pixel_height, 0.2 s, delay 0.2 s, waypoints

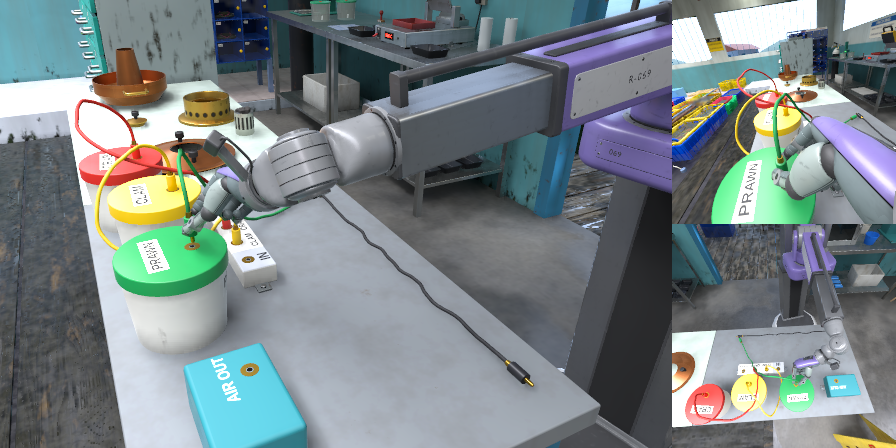R -200 352 663, -71 70 -5, -11 -4 99, 0, tips 15 39 122, 16 64 122, 7 33 70, -8 29 64, -17 31 56. Base. Camera 521, 0 47 88, 100 0 0

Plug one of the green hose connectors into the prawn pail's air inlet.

R190231156500500500500t501515494i502485496m500500500r500500498l501500501 B501500500
